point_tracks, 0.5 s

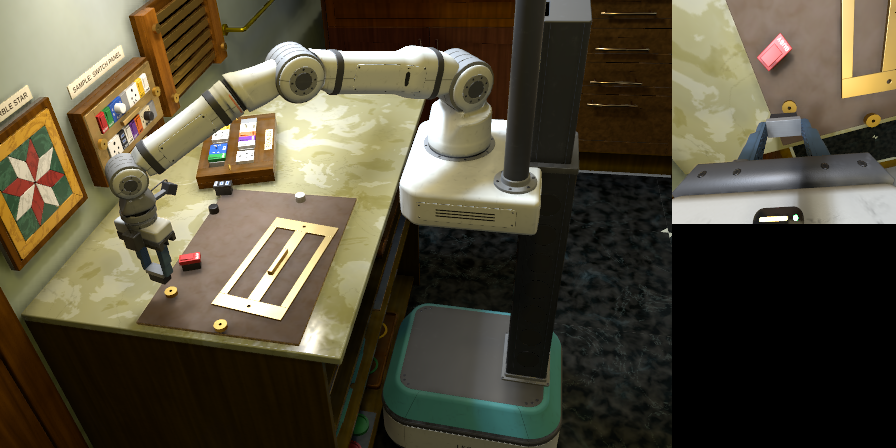R -371 88 1350, 9 79 60, 88 22 -42, 46. Base. Camera 940, -9 -79 -60
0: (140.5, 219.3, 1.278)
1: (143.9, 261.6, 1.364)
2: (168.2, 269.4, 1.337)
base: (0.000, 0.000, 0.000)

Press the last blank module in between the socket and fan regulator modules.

0: (159.3, 168.1, 1.383)
1: (162.0, 211.7, 1.465)
2: (183.6, 215.1, 1.447)
